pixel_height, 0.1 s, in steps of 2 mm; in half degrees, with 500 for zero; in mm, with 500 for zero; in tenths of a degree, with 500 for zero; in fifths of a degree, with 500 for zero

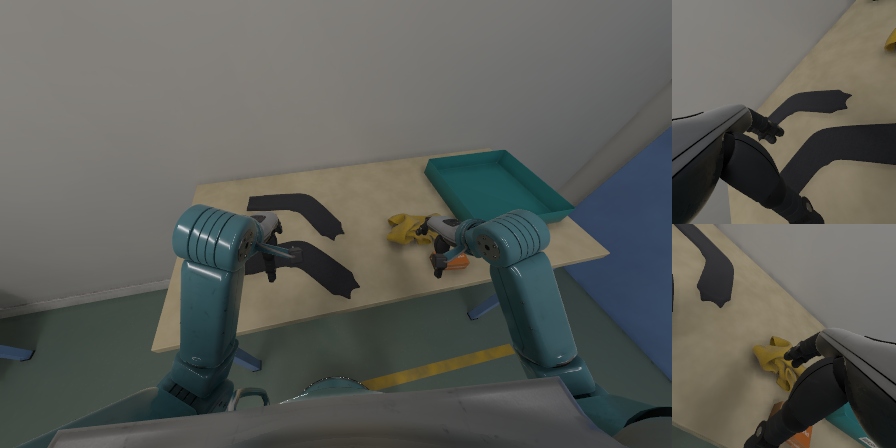R 224 457 292, 0 100 0, -9 0 100, 96, tips 15 -12 123, 21 106 124, 4 106 125. L -132 409 260, 0 100 0, 8 0 -100, 96, tips 15 12 123, 21 -106 124, 4 -106 125. Base. Head -5 51. Camera 1414, 0 77 63, 100 0 0

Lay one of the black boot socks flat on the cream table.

R428250478 L274250503500500500500 B530541483
